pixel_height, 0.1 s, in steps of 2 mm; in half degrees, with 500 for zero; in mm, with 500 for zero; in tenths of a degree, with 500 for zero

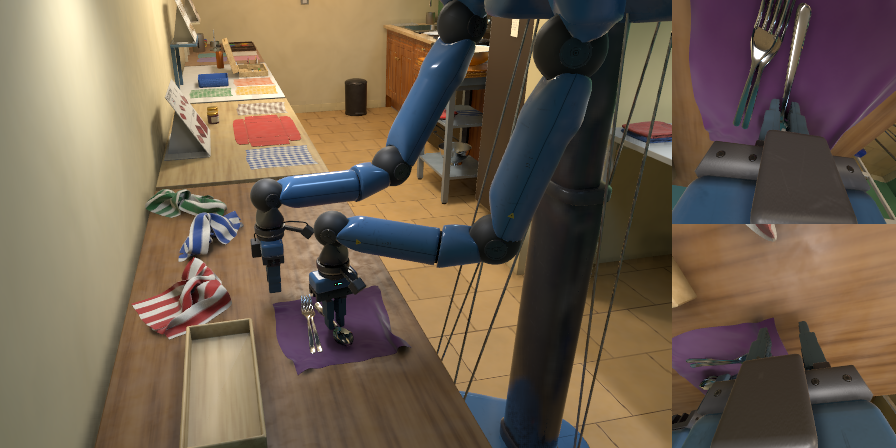R -162 688 1156, 0 100 0, -20 0 98, 42. L -17 713 1029, 0 100 0, 92 0 40, 15. Base. Camera 1540, -1 42 91, 100 2 0

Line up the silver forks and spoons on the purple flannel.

R273281426500500500500 L333321411500500500500 B500500500
